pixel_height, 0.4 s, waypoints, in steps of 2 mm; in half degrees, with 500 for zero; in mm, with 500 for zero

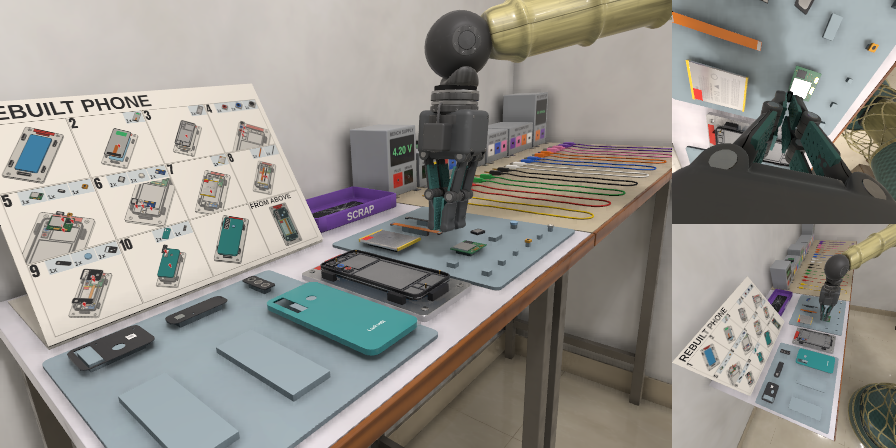R 144 197 639, -9 99 -10, 71 -1 -70, 6. Camera 1140, -2 29 96, 100 7 0

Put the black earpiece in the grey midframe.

R364227471500500501501
